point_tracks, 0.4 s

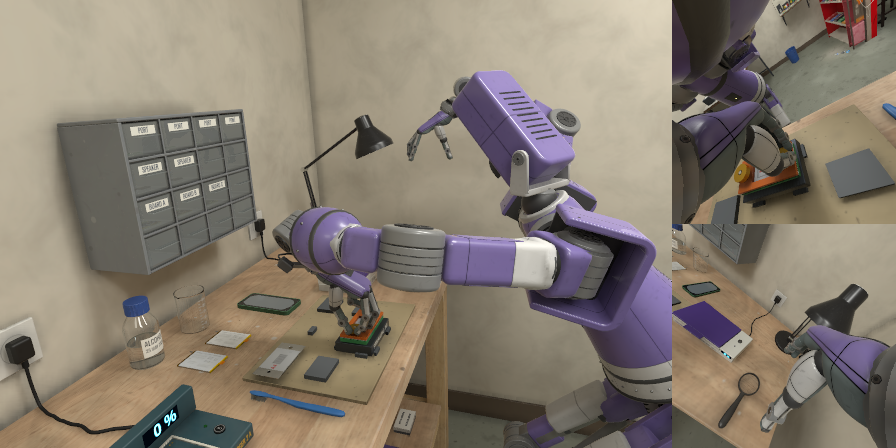R 293 -210 1379, 8 96 26, -96 0 30, 96, tips 15 -12 123, 21 106 124, 4 106 125, -13 107 122. L 35 206 882, 9 96 26, -97 2 24, 6, tips 21 -38 122, 22 -55 123, 6 -64 125, -10 -41 56. Base. Camera 497, -8 -96 -26
0: (428.3, 115.9, 1.347)
1: (448.3, 154.7, 1.362)
2: (410.4, 156.2, 1.396)
3: (0.015, -0.012, 0.123)
4: (0.021, 0.106, 0.124)
5: (0.004, 0.106, 0.125)
6: (-0.013, 0.107, 0.122)
10: (348.0, 270.2, 0.850)
11: (346.3, 326.3, 0.885)
12: (359.4, 326.7, 0.879)
13: (0.021, -0.038, 0.122)
14: (0.022, -0.055, 0.123)
15: (0.006, -0.064, 0.125)
16: (-0.010, -0.041, 0.056)
base: (0.000, 0.000, 0.000)

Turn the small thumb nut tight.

0: (428.3, 116.0, 1.348)
1: (448.4, 154.8, 1.363)
2: (410.5, 156.3, 1.397)
10: (349.0, 269.0, 0.853)
11: (348.2, 325.1, 0.887)
12: (358.2, 325.2, 0.883)
13: (0.020, -0.043, 0.120)
14: (0.022, -0.054, 0.123)
15: (0.006, -0.060, 0.124)
16: (-0.010, -0.042, 0.056)
base: (0.000, 0.000, -0.001)
